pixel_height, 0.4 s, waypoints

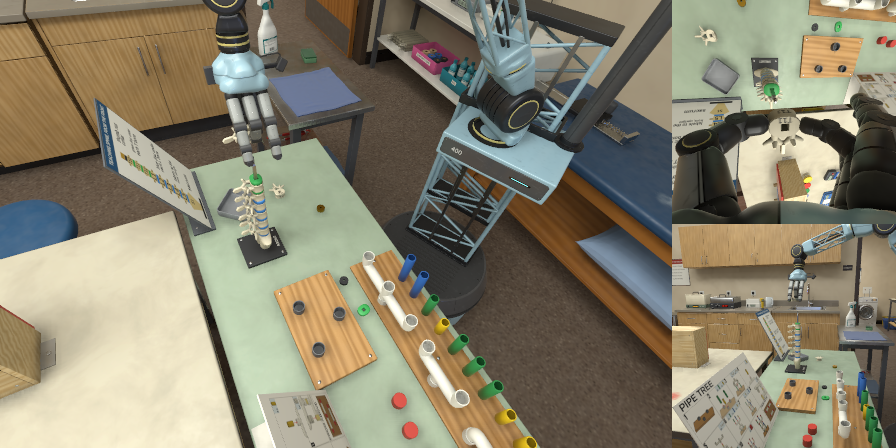R -154 487 635, 8 98 -17, 42 -19 -89, 36, tips 0 -31 158, 30 95 177, 0 29 160, -30 95 176. Base. Camera 934, 6 78 62, 100 -8 0

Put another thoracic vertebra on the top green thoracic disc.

R252158374500500500486t500504499i500500500m500494498r500500500 B500500500
